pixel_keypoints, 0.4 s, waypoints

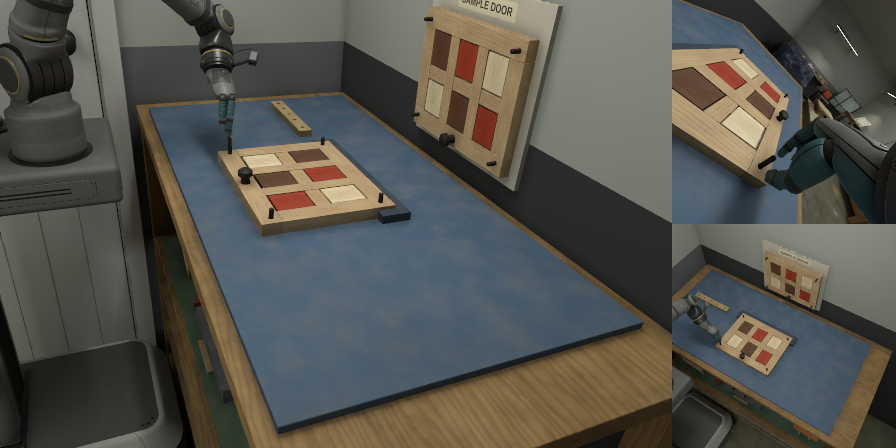R -213 -187 1113, -3 92 38, 23 38 -90, 12, tips 13 22 104, 13 57 105, 6 37 61. Base. Camera 482, 6 -87 -49

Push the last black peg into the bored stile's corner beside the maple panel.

R389265505391356503392360503t500500500i500500500m499500501 B500500500
